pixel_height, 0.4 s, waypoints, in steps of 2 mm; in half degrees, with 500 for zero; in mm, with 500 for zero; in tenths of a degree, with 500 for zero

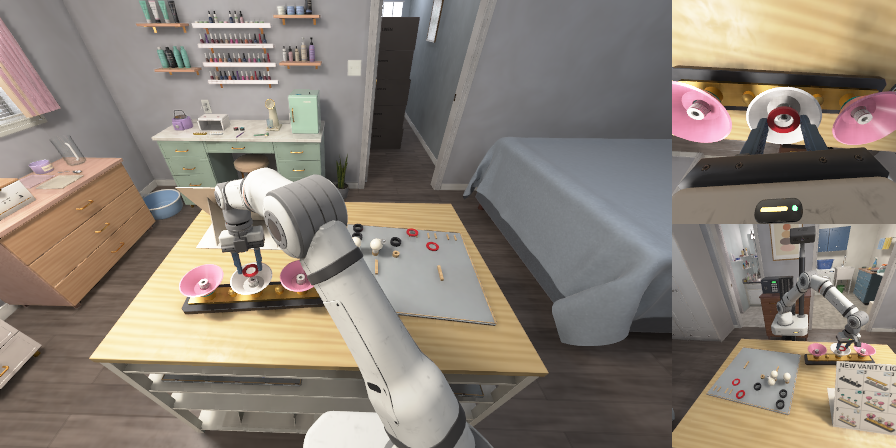R -254 563 489, 6 97 -26, 98 0 21, 46. Base. Camera 1514, 0 63 78, 100 0 0

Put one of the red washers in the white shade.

R250276462500500500496 B500500500
